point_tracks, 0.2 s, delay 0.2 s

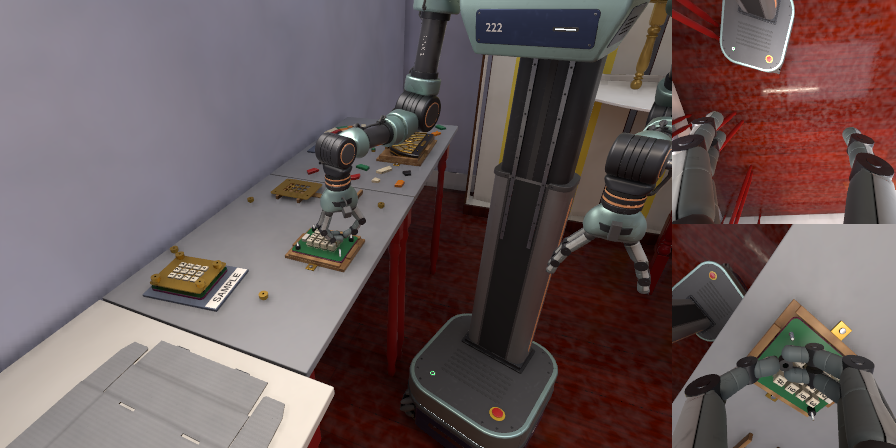R 14 37 1003, 6 85 53, -95 21 -23, 2, tips 0 -12 129, 12 6 130, -12 7 130. L 490 95 754, 6 85 53, 86 23 -47, 126, tips 0 75 145, 12 -74 147, -12 -74 147. Base. Camera 621, -6 -85 -53
0: (337.9, 195.3, 0.939)
1: (344.7, 236.6, 1.005)
2: (336.4, 238.5, 1.000)
3: (0.000, -0.012, 0.129)
4: (0.012, 0.006, 0.130)
5: (-0.012, 0.007, 0.130)
10: (614.6, 219.0, 0.691)
11: (641.9, 284.9, 0.720)
12: (552.1, 262.6, 0.788)
13: (0.000, 0.075, 0.145)
14: (0.012, -0.074, 0.147)
15: (-0.012, -0.074, 0.147)
base: (0.000, 0.000, 0.000)

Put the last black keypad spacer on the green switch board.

0: (335.5, 202.2, 0.928)
1: (342.0, 243.4, 0.994)
2: (334.7, 245.7, 0.988)
3: (0.000, -0.010, 0.128)
5: (-0.012, 0.005, 0.129)
10: (614.6, 218.6, 0.692)
11: (642.0, 284.5, 0.721)
12: (552.2, 262.3, 0.789)
